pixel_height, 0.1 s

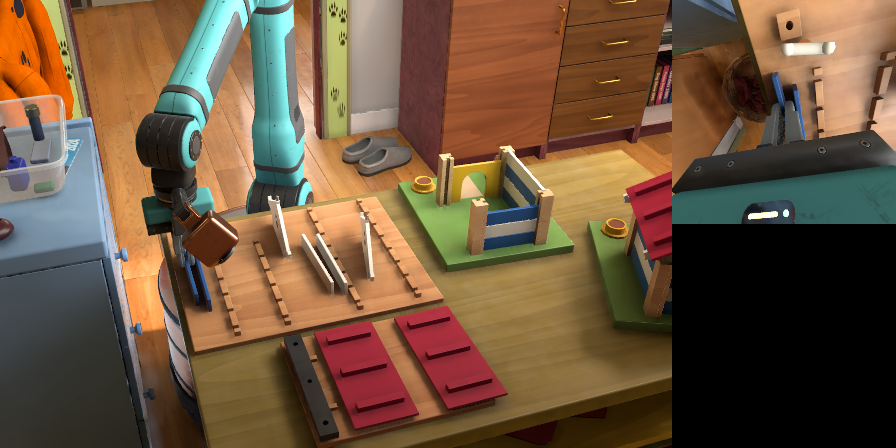R -262 803 1084, 0 100 1, 95 0 32, 5. Camera 839, 0 56 83, 100 1 0

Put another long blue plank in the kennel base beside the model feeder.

R184253045500500500495
